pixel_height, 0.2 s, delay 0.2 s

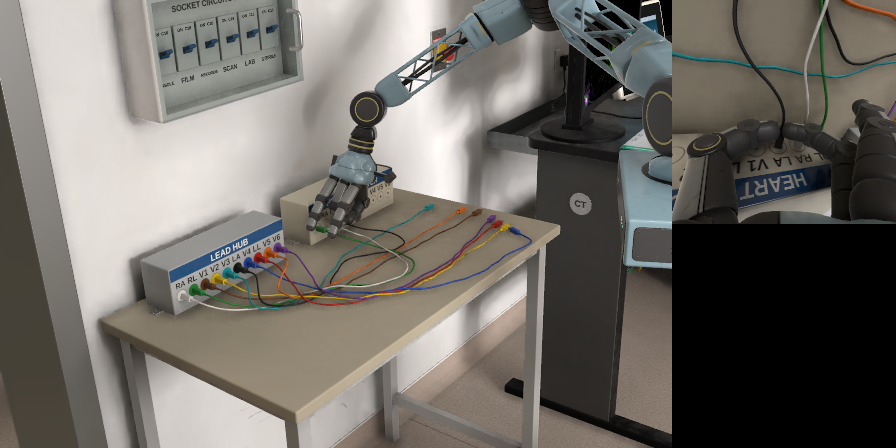R -25 762 1838, -26 95 -16, -51 -28 -81, 2, tips 0 -17 158, 30 97 176, 0 8 160, -30 95 177. Base. Camera 799, -2 38 92, 100 6 0

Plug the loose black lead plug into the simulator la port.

R345221041500500500500t500499500i500500500m500501500r500500500 B500500500
